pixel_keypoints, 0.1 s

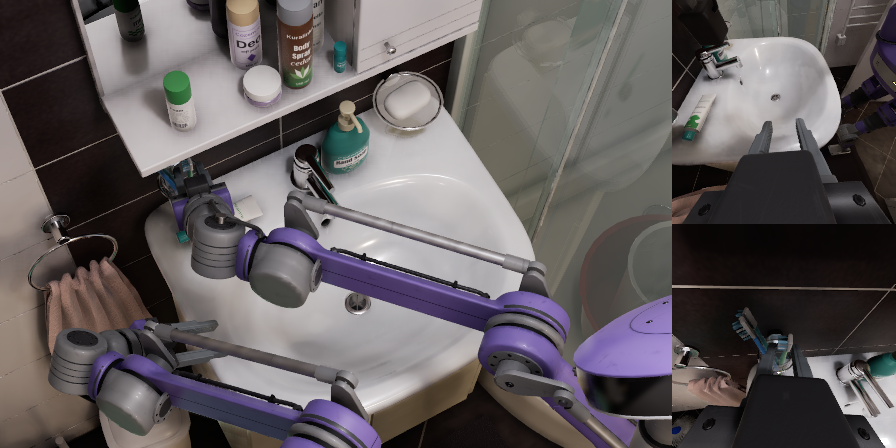R -221 -77 1686, -27 -45 85, 95 -28 16, 22. L -179 170 1660, 69 -5 72, 48 78 -40, 34. Camera 2480, 2 -47 -88

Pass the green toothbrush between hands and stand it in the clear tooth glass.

R371491487 L314685500387692500372647500
